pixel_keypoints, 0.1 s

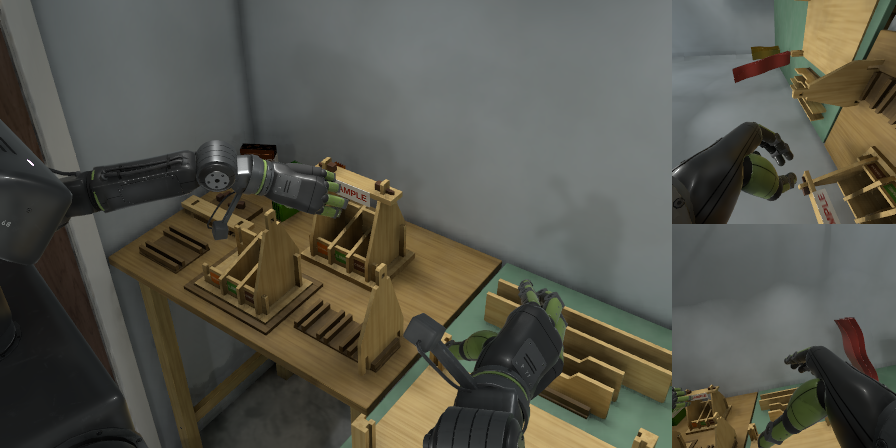R 166 107 815, -15 -5 99, 83 -55 10, 96, tips 15 -12 123, 21 106 124, 4 106 125, -13 107 122, -28 104 102. L -11 -37 1310, 50 7 86, -82 -27 50, 16, tips 15 -31 125, 24 -62 126, 6 -62 125, -10 -40 66, -22 -39 59. Base. Camera 1027, -4 -80 -60

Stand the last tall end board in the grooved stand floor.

R694678500607688500692599500 L477447520497463521515470522t500501500i500500500m500500500r500500500l500500500 B500500500
